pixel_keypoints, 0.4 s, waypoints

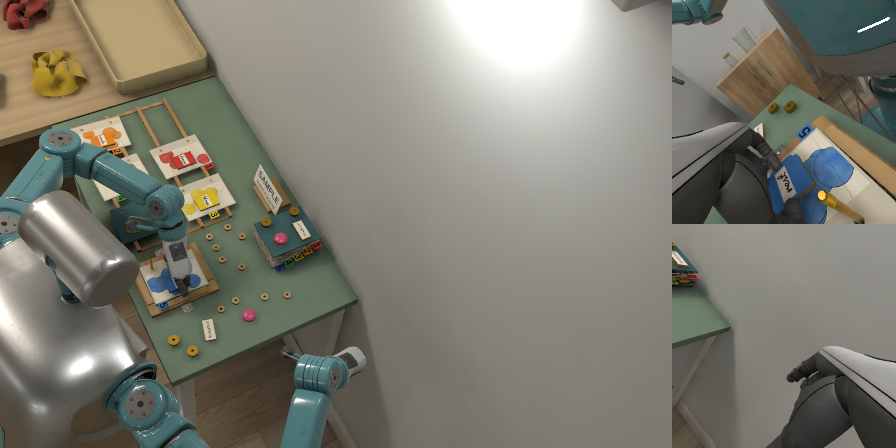R 13 322 1597, -12 55 82, 76 -48 43, 72, tips 15 -12 123, 16 106 124, 6 44 74. L -386 144 1850, -14 56 82, -46 -77 44, 23, tips 17 -21 107, 17 -73 108, 6 -45 62. Base. Camera 1665, 12 -56 -82

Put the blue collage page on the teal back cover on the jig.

R513691500489744501520709499t500500500i500500500m500500500 L341548500338574501346599499t499504500i500497500m500500500 B500500500
